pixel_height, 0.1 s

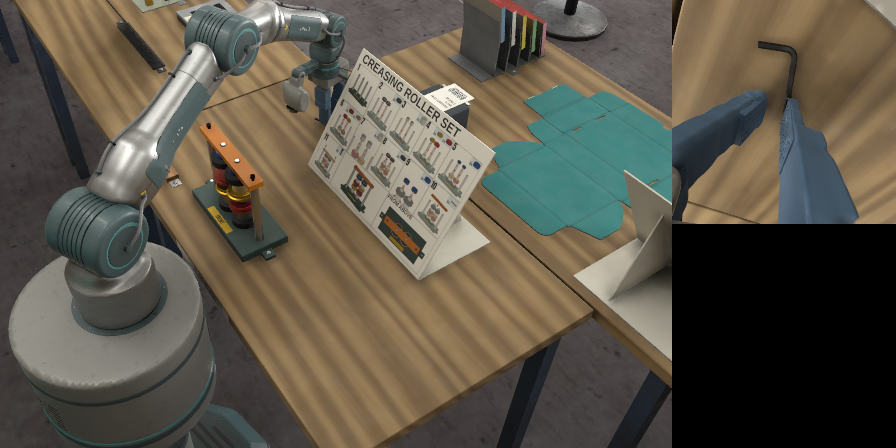R -26 1094 1442, 0 100 -1, -67 -1 -74, 19. Base. Camera 1111, 0 71 70, 100 0 0

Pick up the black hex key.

R311116014500518500500 B500500500
